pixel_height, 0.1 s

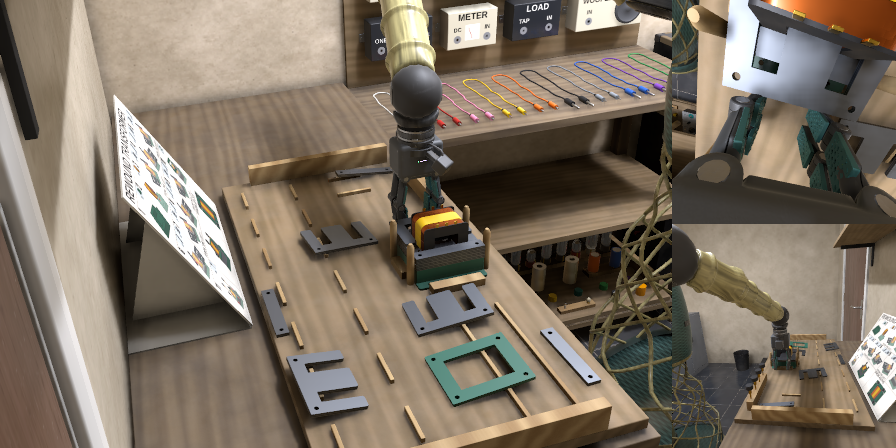R 109 667 1160, 0 100 0, -96 0 -28, 47. Camera 728, -3 51 86, 100 5 0

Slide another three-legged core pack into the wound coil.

R419216062500500500500
